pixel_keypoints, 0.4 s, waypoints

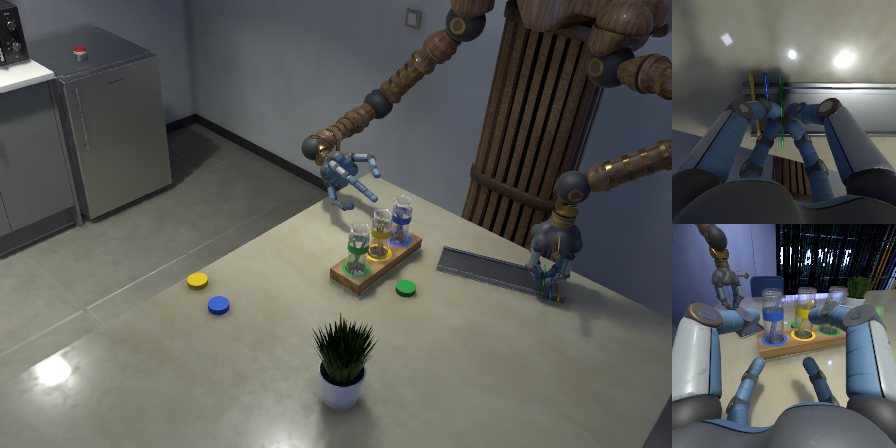R 78 -102 1855, 53 52 -67, -64 76 8, 97, tips 0 -58 179, 59 0 179, 0 58 179, -59 -1 179. L 567 139 1715, -6 81 58, -90 21 -39, 20, tips 0 20 179, 20 0 179, 0 -20 179, -20 0 179. Base. Camera 1123, 6 -81 -58

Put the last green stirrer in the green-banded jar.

R504419500539422500512472500t500499499i500501499m500501500r500500500 L712528506694583505707576507t500500501i500500500m500500500r500500500 B500500500
